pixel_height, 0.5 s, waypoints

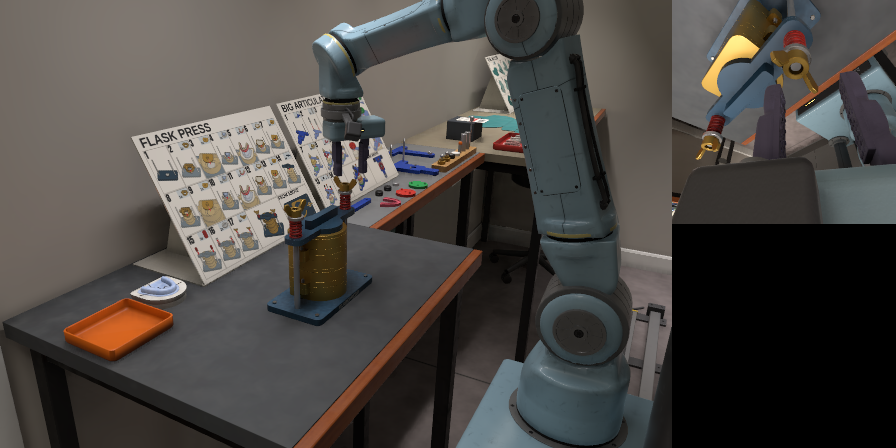R 9 264 981, 0 100 0, 91 0 41, 38. Camera 483, 0 35 94, 100 0 0

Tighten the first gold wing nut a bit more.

R375140279500500500534
